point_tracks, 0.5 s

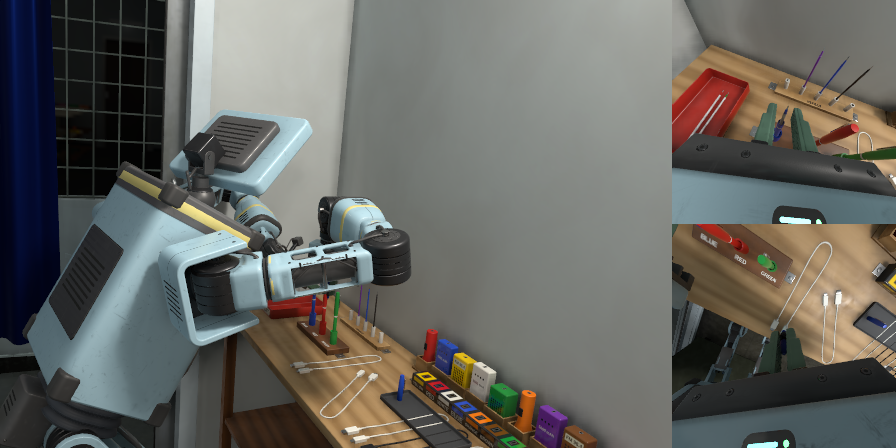R -19 168 1504, -9 97 21, 93 16 -33, 9. L -62 188 1725, 60 50 63, 61 23 -76, 22. Base. Camera 678, 9 -97 -21
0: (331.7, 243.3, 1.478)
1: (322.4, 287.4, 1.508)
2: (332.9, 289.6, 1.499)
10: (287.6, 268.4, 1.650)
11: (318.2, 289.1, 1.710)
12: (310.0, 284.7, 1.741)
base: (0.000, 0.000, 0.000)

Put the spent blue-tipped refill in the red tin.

0: (331.7, 243.4, 1.478)
1: (324.0, 287.9, 1.507)
2: (331.2, 289.4, 1.501)
10: (287.7, 268.7, 1.651)
11: (316.1, 288.2, 1.718)
12: (312.1, 286.1, 1.733)
